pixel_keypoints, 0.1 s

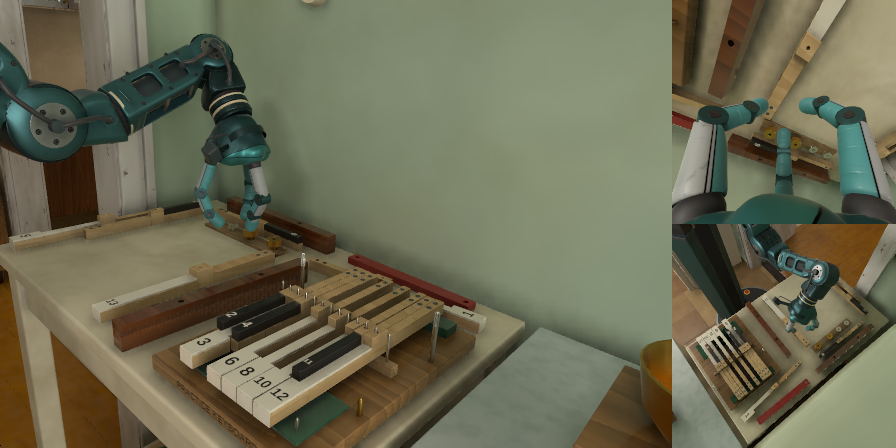R -155 -11 812, -5 94 33, -74 -26 62, 42, tips 0 -30 152, 25 15 153, -25 15 153. Base. Camera 358, 6 -94 -33

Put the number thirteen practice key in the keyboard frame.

R402380501415499501391484501t500500500i500500500m500500500 B500500500
